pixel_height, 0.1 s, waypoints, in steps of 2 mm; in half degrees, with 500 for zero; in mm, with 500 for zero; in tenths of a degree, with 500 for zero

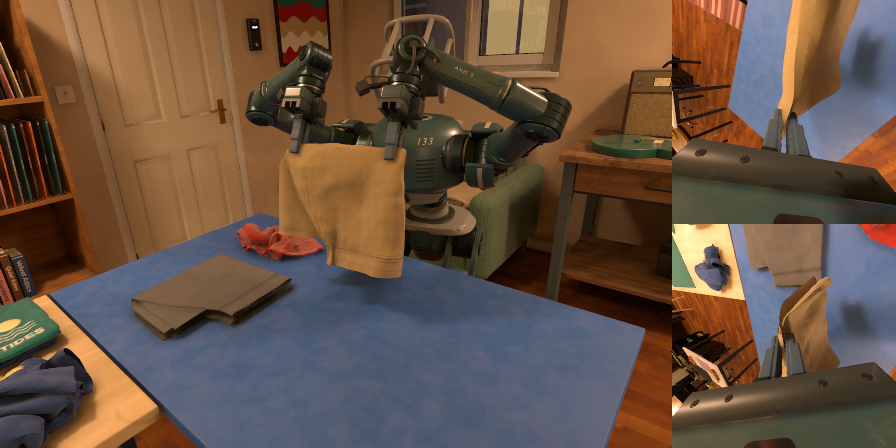R -97 192 927, -24 87 -44, 42 50 76, 8. L 97 193 821, -24 86 -44, 42 50 76, 8. Base. Camera 1311, -2 37 93, 100 6 0

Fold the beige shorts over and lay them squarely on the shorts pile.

R296148560500500500499 L390154559500500500496 B482460500
